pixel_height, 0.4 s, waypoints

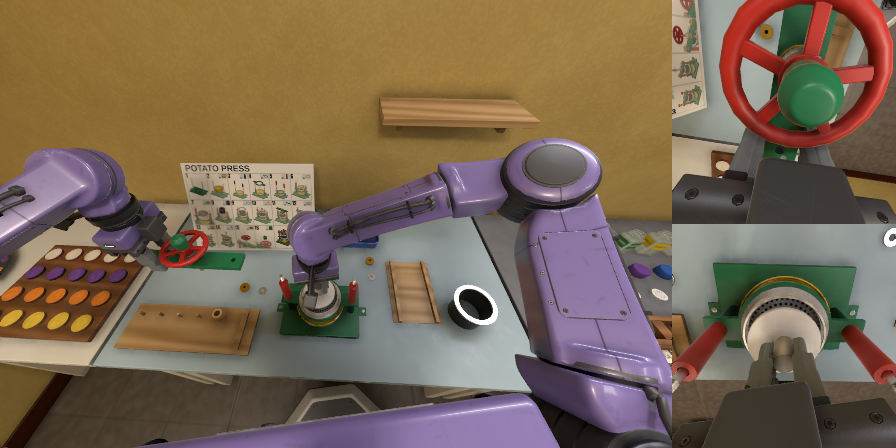R -44 522 248, 0 100 0, 99 0 16, 20. L -366 405 262, 0 100 0, -4 0 -100, 35. Base. Head -6 49. Camera 669, 0 75 66, 100 0 0

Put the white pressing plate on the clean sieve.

R318290124500500500489 L163256266500500499465 B500500500 E500500
